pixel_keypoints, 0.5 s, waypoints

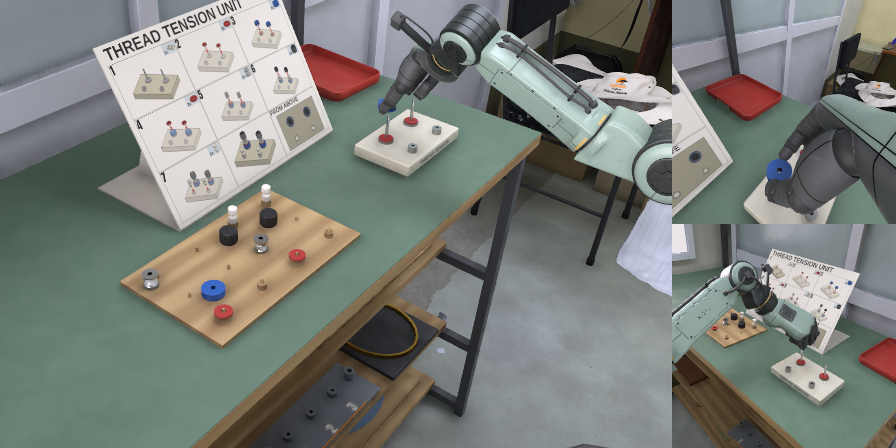R 98 -224 1335, -53 59 61, 30 -55 78, 17, tips 20 31 149, 20 81 150, 8 53 85, -13 49 75. Camera 721, 6 -80 -59

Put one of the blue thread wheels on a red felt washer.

R594247508553324510558313507t500503500i500499499m500500501r500500500
